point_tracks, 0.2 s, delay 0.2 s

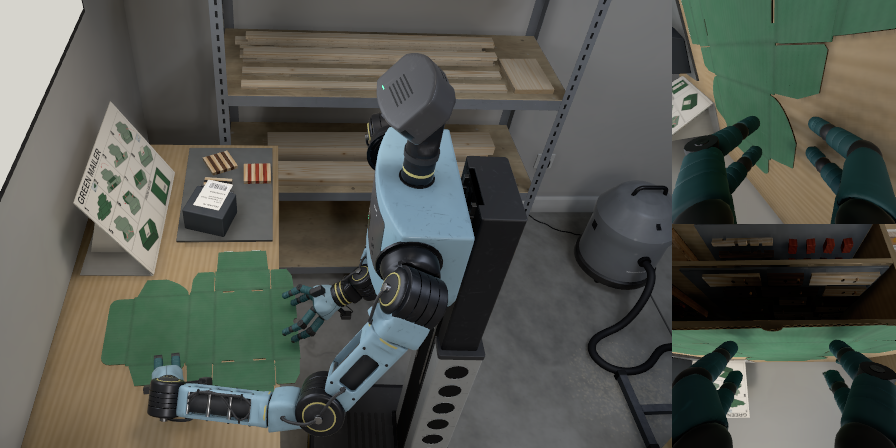R -111 230 1584, -84 41 34, 6 71 -70, 95, tips 18 -56 131, 19 55 131, -19 55 131, -19 -56 131. L -378 349 1438, -23 7 97, 9 100 -5, 49, tips 19 33 131, 19 -33 131, -19 -33 131, -19 33 131. Base. Camera 1324, 6 -71 -70
0: (331.0, 297.2, 1.543)
1: (290.2, 297.1, 1.624)
2: (290.8, 334.4, 1.543)
3: (0.018, -0.056, 0.131)
4: (0.019, 0.055, 0.131)
5: (-0.019, 0.055, 0.131)
6: (-0.019, -0.056, 0.131)
10: (166.8, 386.8, 1.322)
11: (169.3, 392.5, 1.437)
12: (167.0, 361.6, 1.440)
13: (0.019, 0.033, 0.131)
14: (0.019, -0.033, 0.131)
15: (-0.019, -0.033, 0.131)
16: (-0.019, 0.033, 0.131)
base: (0.000, 0.000, 0.000)

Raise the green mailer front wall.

0: (330.9, 302.2, 1.555)
1: (290.2, 301.9, 1.636)
2: (291.0, 339.1, 1.555)
3: (0.018, -0.055, 0.131)
4: (0.019, 0.056, 0.131)
5: (-0.019, 0.056, 0.131)
10: (166.7, 386.7, 1.323)
11: (169.1, 392.4, 1.438)
12: (166.8, 361.5, 1.441)
